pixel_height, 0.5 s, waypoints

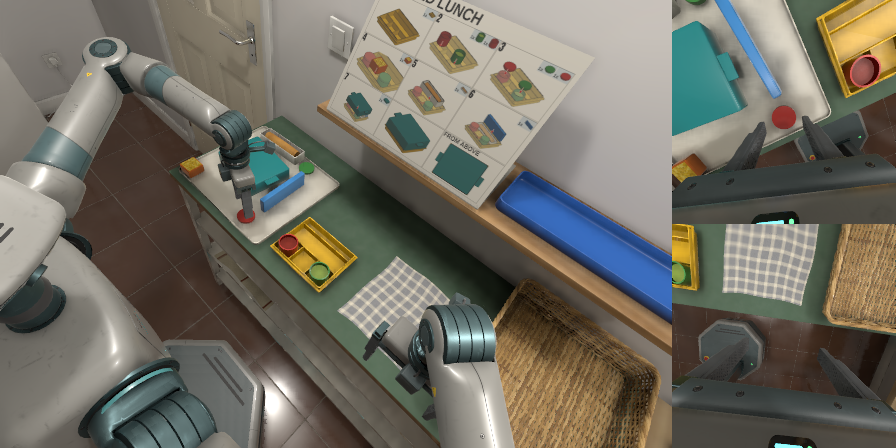R 186 636 129, 0 100 0, 72 0 -69, 128. L -179 757 612, 0 100 -1, 46 -1 -89, 67. Base. Camera 825, 9 80 60, 99 -11 0

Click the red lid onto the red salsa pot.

R397380189500500500500 L245213025501501500508 B500500500
